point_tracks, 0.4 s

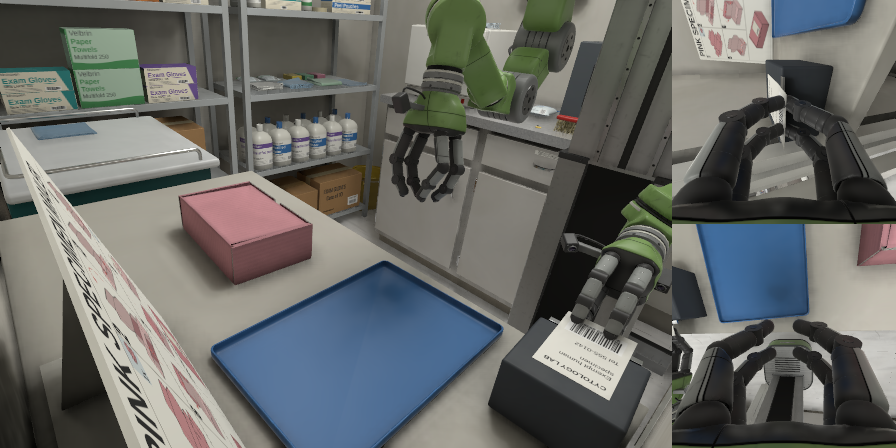R 134 -54 648, -15 97 21, -62 -26 74, 20, tips 19 -18 147, 18 18 146, -18 18 147, -18 -18 147. L 315 123 496, -69 55 -47, 17 76 63, 0, tips 19 5 146, 18 -6 146, -18 -6 146, -18 5 146. Base. Camera 1279, 5 -89 -46
0: (435.0, 112.1, 0.623)
1: (429.4, 191.8, 0.633)
2: (410.1, 186.8, 0.663)
3: (0.019, -0.018, 0.147)
4: (0.018, 0.018, 0.146)
5: (-0.018, 0.018, 0.147)
6: (-0.018, -0.018, 0.147)
10: (628.1, 265.6, 0.553)
11: (591.5, 329.3, 0.503)
12: (595.4, 319.4, 0.490)
13: (0.019, 0.005, 0.146)
14: (0.018, -0.006, 0.146)
15: (-0.018, -0.006, 0.146)
16: (-0.018, 0.005, 0.146)
base: (0.000, 0.000, 0.000)

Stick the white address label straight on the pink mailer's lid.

0: (434.9, 112.2, 0.623)
1: (429.4, 192.0, 0.633)
2: (410.0, 187.0, 0.663)
10: (637.1, 249.3, 0.554)
11: (601.3, 311.3, 0.504)
12: (605.4, 301.0, 0.491)
13: (0.019, -0.010, 0.137)
14: (0.018, 0.015, 0.134)
15: (-0.018, 0.017, 0.132)
16: (-0.018, -0.017, 0.133)
